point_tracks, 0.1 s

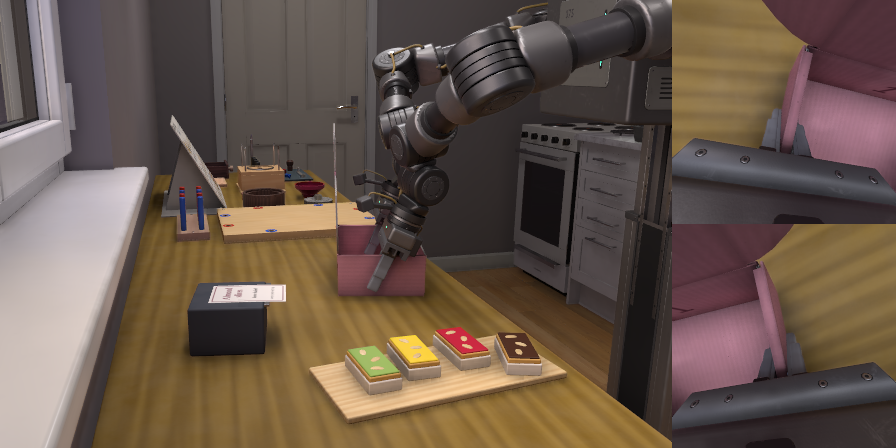R 76 55 1393, -39 89 22, 0 -23 97, 9. L 71 109 1169, -41 89 21, -1 -24 97, 10. Camera 1206, 0 -97 -23
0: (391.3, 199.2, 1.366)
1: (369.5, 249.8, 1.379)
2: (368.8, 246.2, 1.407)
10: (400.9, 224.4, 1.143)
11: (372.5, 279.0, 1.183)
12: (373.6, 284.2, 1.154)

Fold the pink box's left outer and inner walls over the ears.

0: (390.8, 199.6, 1.367)
1: (368.8, 249.9, 1.380)
2: (368.1, 246.9, 1.404)
10: (401.1, 235.5, 1.147)
11: (372.1, 289.4, 1.186)
12: (373.4, 294.9, 1.157)
